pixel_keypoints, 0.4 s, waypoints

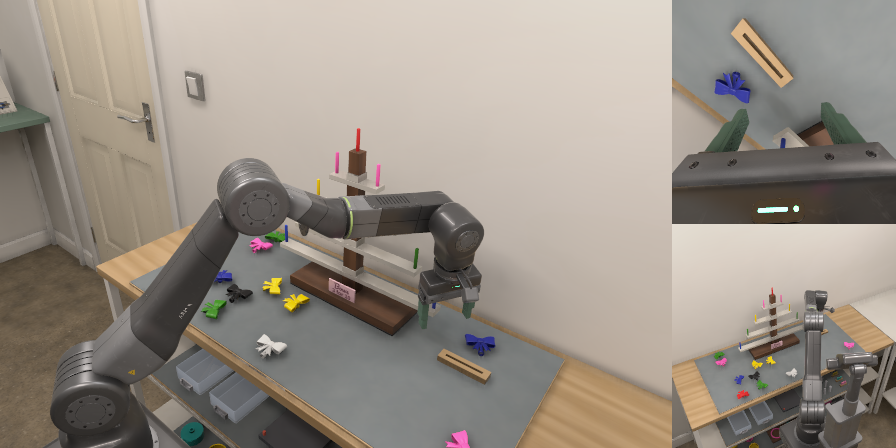R 226 191 1027, 3 81 59, -96 18 -19, 88. Base. Camera 773, 2 -88 -48

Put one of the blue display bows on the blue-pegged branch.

R657597540673660523621651555 B500500500
